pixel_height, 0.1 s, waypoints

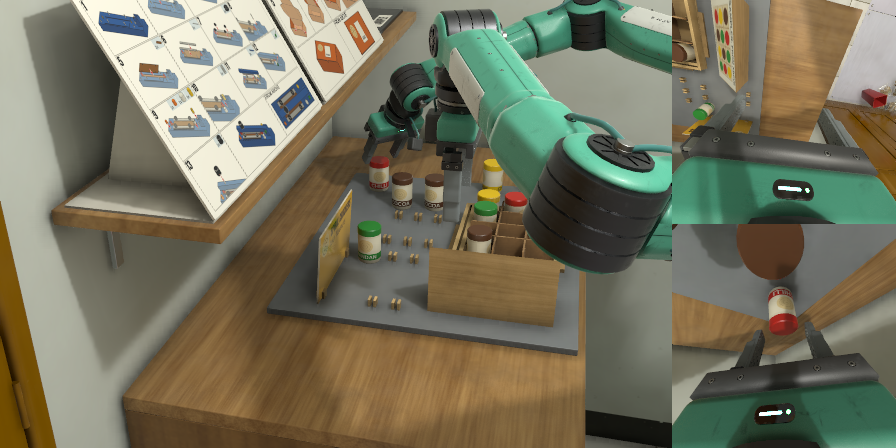R 83 628 1607, -26 85 46, -87 -1 -49, 60. L 155 443 982, 0 100 0, -27 0 -96, 110. Base. Camera 723, -1 44 90, 100 2 0

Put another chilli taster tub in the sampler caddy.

R379159079 L457193280500500500500 B500499500
